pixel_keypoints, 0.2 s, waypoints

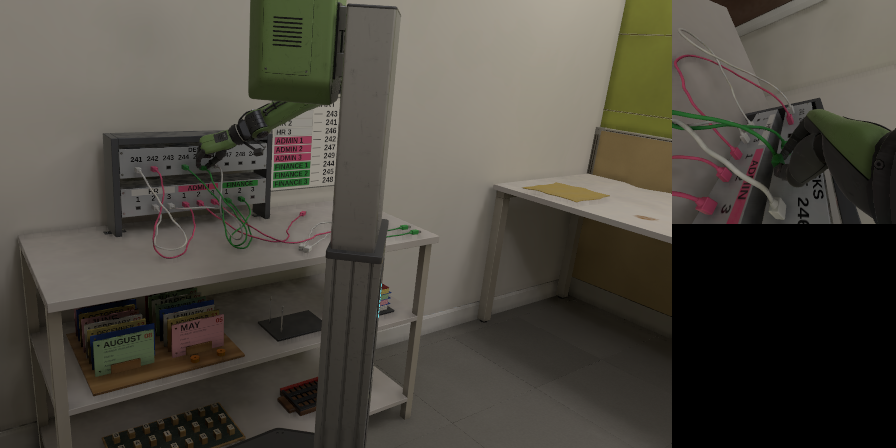R -411 -182 1789, -49 56 67, -82 -4 -57, 2, tips 15 35 124, 16 60 125, 6 45 62, -10 43 56. Base. Camera 1352, 7 -95 -30

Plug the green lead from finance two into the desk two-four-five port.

R381376498369412499366412502t506532484i507467482m500500500r500500500
